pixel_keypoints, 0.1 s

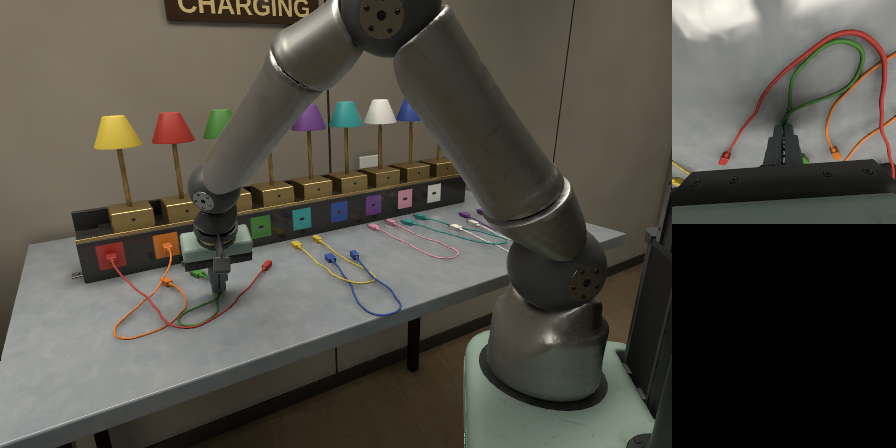R -215 111 811, -15 74 66, -92 15 -37, 2. Base. Camera 377, -3 -95 -32

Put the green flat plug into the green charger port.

R385520491393589492384591495 B500500500
